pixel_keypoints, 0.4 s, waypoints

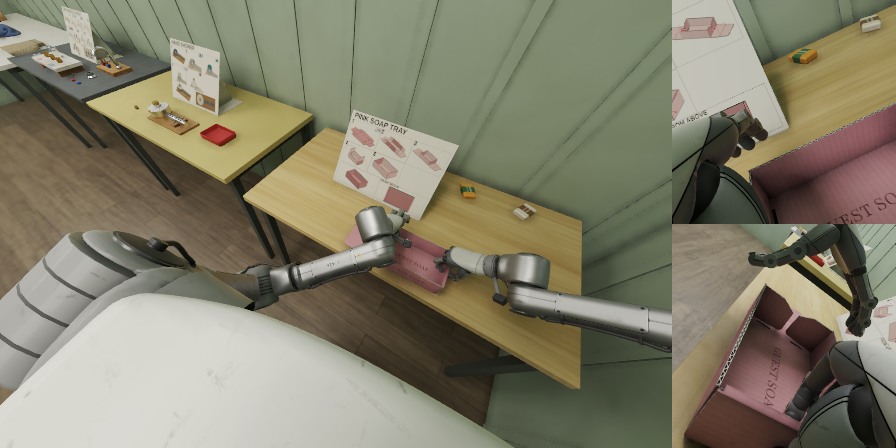R 352 157 738, -9 50 86, -74 -62 28, 3, tips 17 34 122, 20 57 121, 7 49 65, -11 46 61. L 196 63 743, 19 66 73, -50 70 -51, 104, tips 6 39 115, 25 -142 112, 6 -143 112, -12 -143 109. Base. Camera 1523, 0 -59 -81

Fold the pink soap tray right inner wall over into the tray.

R625554517605575515602571512t501508499i500501500m500500504r500500500 L558487492551545495564504494t500500500i500500500m500500500r499500500 B500500500
